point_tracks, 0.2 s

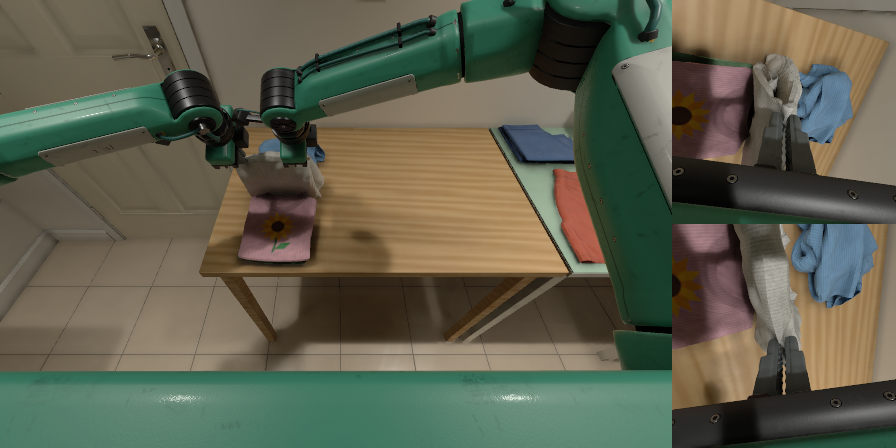R -83 -156 631, -1 17 99, -4 -99 17, 4. L -221 -154 629, -1 15 99, -4 -99 15, 5. Base. Head 0 53. Camera 601, 0 -60 -80
0: (291.2, 129.1, 0.513)
1: (299.0, 160.4, 0.629)
2: (298.8, 150.5, 0.633)
10: (216.9, 130.6, 0.510)
11: (239.0, 150.9, 0.631)
12: (238.9, 161.2, 0.627)
base: (0.000, 0.000, 0.000)
head: (-0.001, 0.921)

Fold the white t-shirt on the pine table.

0: (290.7, 139.0, 0.503)
1: (298.7, 168.7, 0.619)
2: (298.6, 159.2, 0.623)
10: (215.3, 140.0, 0.501)
11: (238.0, 159.2, 0.621)
12: (237.9, 168.9, 0.617)
head: (-0.003, 0.921)
